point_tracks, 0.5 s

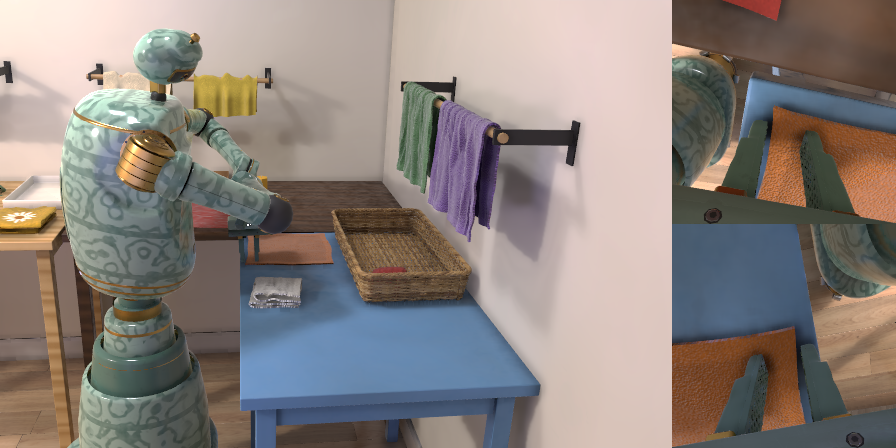R -247 95 1831, 0 94 34, -99 5 -14, 28. L -270 29 2020, 2 94 33, 99 -7 13, 28. Base. Camera 715, 4 -94 -33
0: (246.7, 216.4, 1.791)
1: (257.1, 255.5, 1.835)
2: (240.3, 256.5, 1.828)
10: (247.0, 195.8, 1.980)
11: (257.2, 231.6, 2.023)
12: (241.9, 232.6, 2.017)
base: (0.000, 0.000, 0.000)

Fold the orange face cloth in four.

0: (247.3, 217.7, 1.792)
1: (255.8, 256.8, 1.836)
2: (242.8, 257.5, 1.830)
10: (248.1, 196.8, 1.982)
11: (256.6, 232.7, 2.024)
12: (244.6, 233.5, 2.019)
